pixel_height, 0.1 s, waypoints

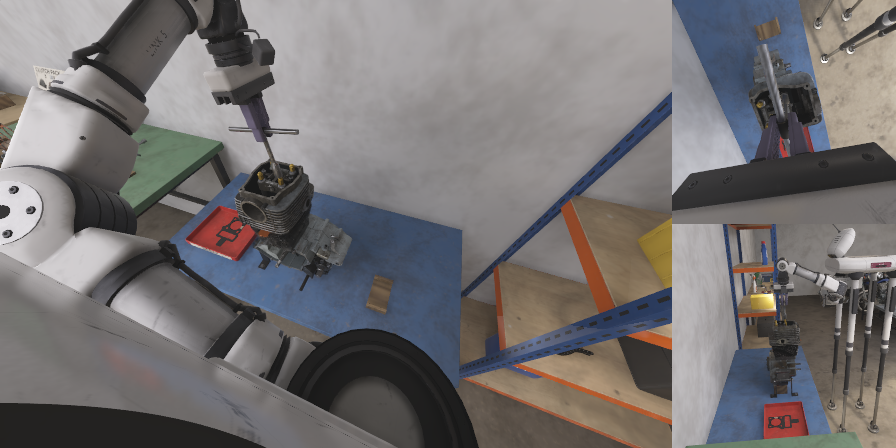R -150 232 439, 15 99 -8, -42 -1 -91, 13. Base. Head 21 50. Camera 795, 0 77 64, 100 0 0

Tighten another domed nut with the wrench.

R262136553500499501487 B500500500 E501500
